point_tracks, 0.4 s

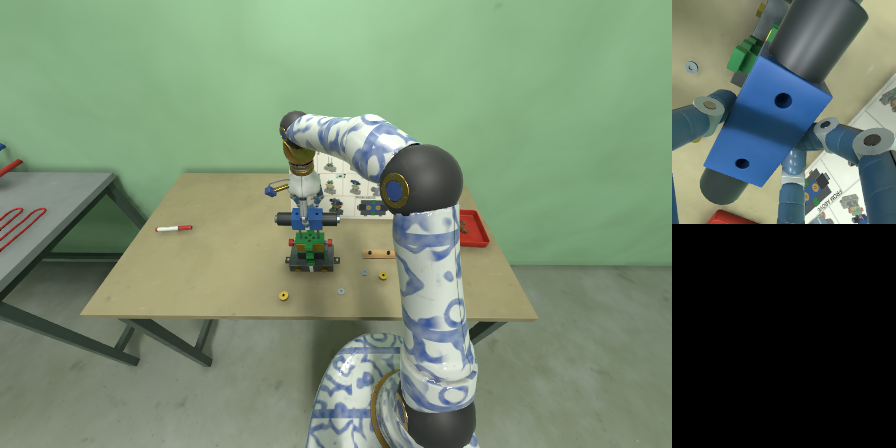R -83 -35 703, 0 67 74, 0 -74 67, 30, tips 0 -44 146, 4 12 140, -6 12 141. Base. Head 0 48. Camera 732, 0 -67 -74
0: (302.4, 177.9, 0.614)
1: (305.7, 217.4, 0.687)
2: (307.1, 205.2, 0.720)
3: (0.000, -0.044, 0.146)
4: (0.004, 0.012, 0.140)
5: (-0.006, 0.012, 0.141)
base: (0.000, 0.000, 0.000)
head: (0.001, 0.839)

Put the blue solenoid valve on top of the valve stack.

0: (303.3, 184.2, 0.629)
1: (306.7, 220.3, 0.706)
2: (307.6, 212.0, 0.729)
3: (0.000, 0.002, 0.125)
4: (-0.021, -0.012, 0.111)
5: (0.021, -0.013, 0.110)
